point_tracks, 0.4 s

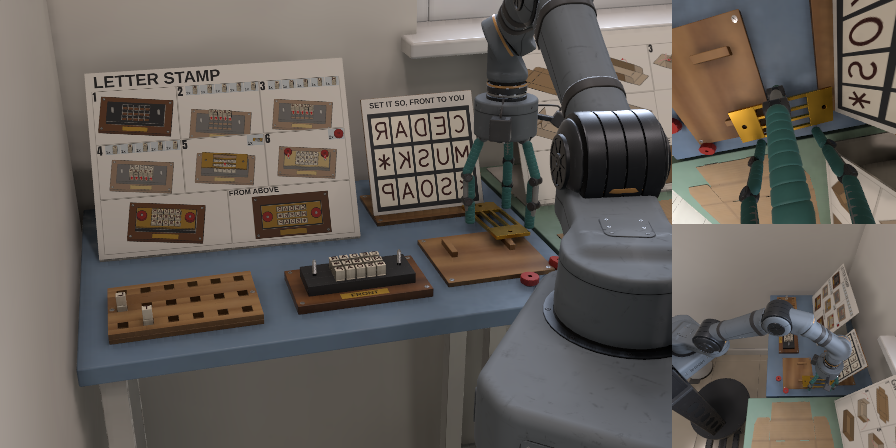R 276 -16 1509, 3 93 36, -68 -25 69, 95. Base. Camera 658, -2 -90 -43
0: (503.5, 143.8, 1.465)
1: (529.4, 221.8, 1.469)
2: (473.7, 205.1, 1.549)
base: (0.000, 0.000, 0.000)

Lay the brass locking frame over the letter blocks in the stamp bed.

0: (503.4, 145.1, 1.467)
1: (529.2, 223.0, 1.471)
2: (473.5, 206.1, 1.550)
